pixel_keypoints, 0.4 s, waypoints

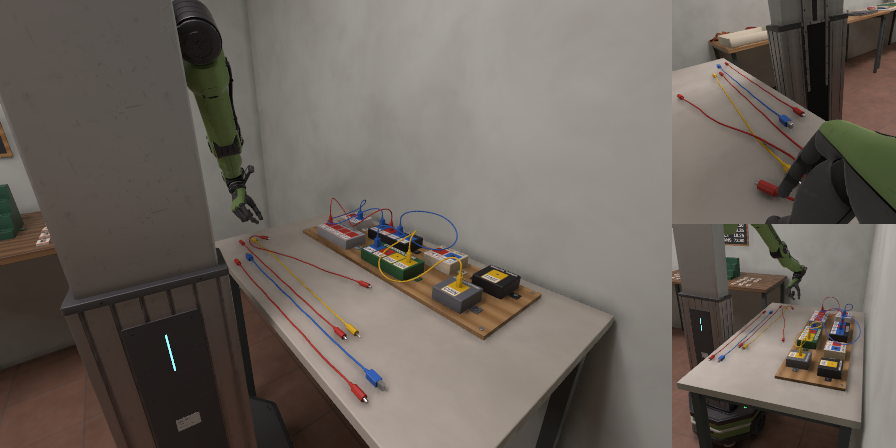R -294 -18 1186, 65 74 19, -21 41 -89, 10, tips 15 28 124, 15 64 125, 6 44 73, -10 40 65. Base. Camera 1258, -2 -93 -36

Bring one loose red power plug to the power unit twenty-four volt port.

R403466486428499487423505477t500498501i500503501m500500502r500500501 B500500500
